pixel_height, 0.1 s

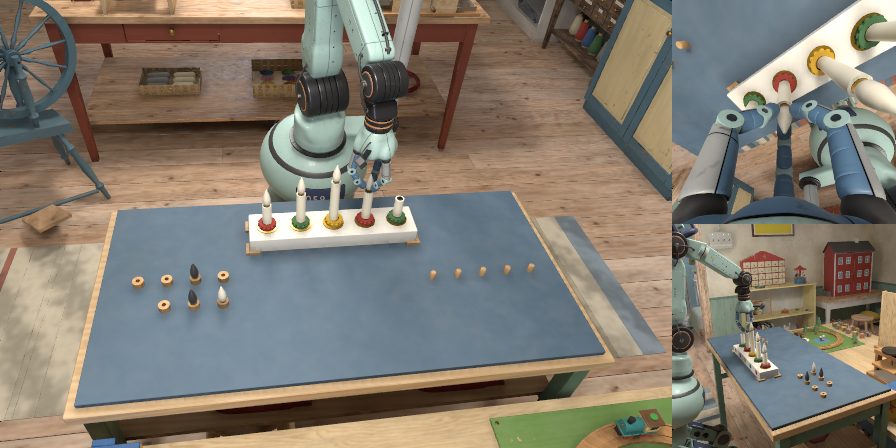R 125 743 920, 0 100 0, -59 1 81, 13, tips 0 -14 146, 13 8 146, -12 7 146. Base. Camera 913, 4 69 72, 100 -6 0

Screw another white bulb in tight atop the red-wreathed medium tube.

R369182171500500500502t500498500i502502500m498501500 B500500500
